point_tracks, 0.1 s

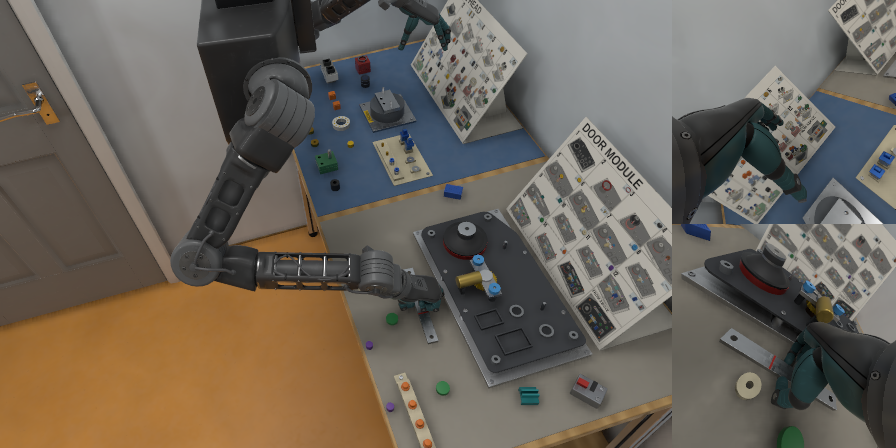R 196 190 1256, 8 63 77, 98 -20 6, 12, tips 17 26 107, 18 64 108, 6 44 74, -10 40 66. L 237 -485 1473, 8 64 76, -99 -2 12, 96, tips 15 12 123, 21 -106 124, 4 -106 125, -13 -107 122. Base. Camera 1097, -8 -63 -77
0: (421.5, 275.9, 1.163)
1: (412.8, 306.3, 1.255)
2: (426.2, 303.3, 1.257)
3: (0.017, 0.026, 0.107)
4: (0.018, 0.064, 0.108)
5: (0.006, 0.044, 0.074)
6: (-0.010, 0.040, 0.066)
10: (424.2, 2.8, 1.381)
11: (400.8, 45.2, 1.480)
12: (444.0, 44.3, 1.466)
13: (0.015, 0.012, 0.123)
14: (0.021, -0.106, 0.124)
15: (0.004, -0.106, 0.125)
16: (-0.013, -0.107, 0.122)
base: (0.000, 0.000, 0.000)

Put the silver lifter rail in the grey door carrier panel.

0: (421.0, 276.4, 1.165)
1: (414.7, 306.1, 1.256)
2: (423.0, 304.3, 1.257)
3: (0.017, 0.032, 0.104)
4: (0.019, 0.059, 0.105)
5: (0.006, 0.044, 0.072)
6: (-0.010, 0.040, 0.064)
10: (424.1, 2.9, 1.381)
11: (400.7, 45.2, 1.480)
12: (443.8, 44.3, 1.466)
